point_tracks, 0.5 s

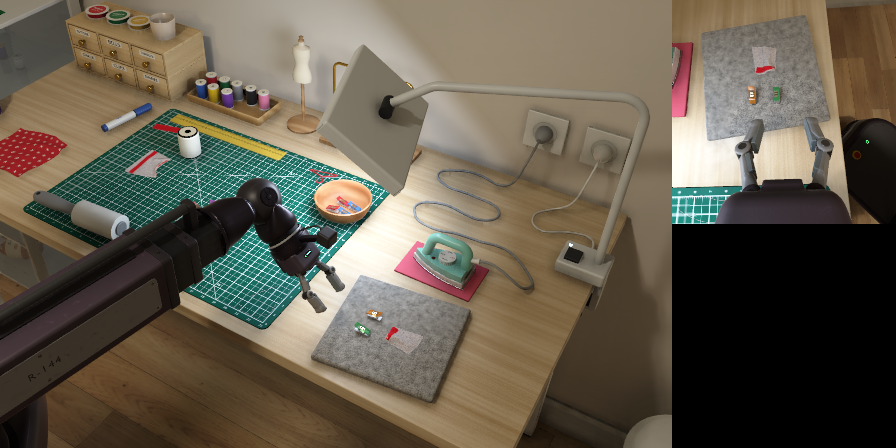R -11 119 1190, 57 79 21, -53 55 -65, 45. Camera 943, 0 -76 -65
0: (285.5, 237.7, 1.164)
1: (338.6, 283.5, 1.211)
2: (317.4, 308.0, 1.169)

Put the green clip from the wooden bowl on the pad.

0: (253.0, 229.4, 1.171)
1: (315.3, 268.9, 1.217)
2: (284.9, 302.4, 1.159)
